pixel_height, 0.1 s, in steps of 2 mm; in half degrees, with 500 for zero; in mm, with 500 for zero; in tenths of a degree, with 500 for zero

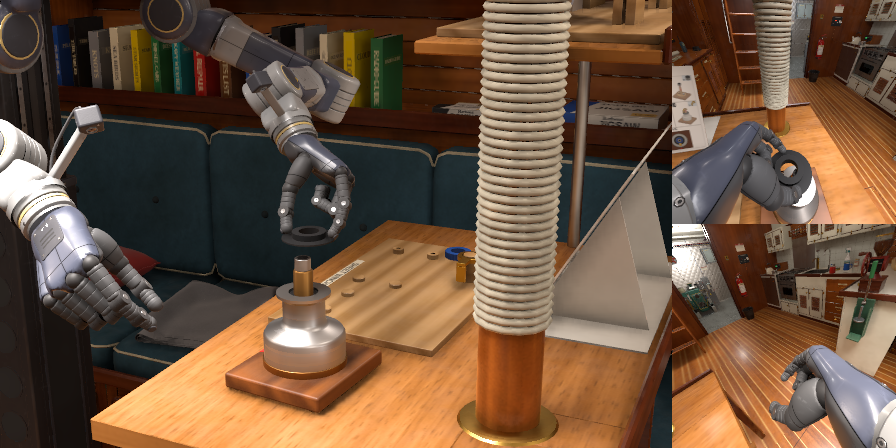R -194 357 875, 71 71 5, 6 1 -100, 20, tips 15 23 124, 15 71 125, 6 43 74, -10 41 66, -21 39 59. L -37 369 1194, -21 80 -56, -94 0 35, 35, tips 15 -12 125, 16 -79 125, 6 -45 62, -10 -43 56, -22 -41 51. Base. Camera 1440, 0 29 96, 100 1 0

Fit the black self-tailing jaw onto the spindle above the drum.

R147310542500500500499t500500500i500500500m500500501r500500500l500500500 L305233532499508500485t501482498i502517497m500500500r500500500l500500500 B500500500
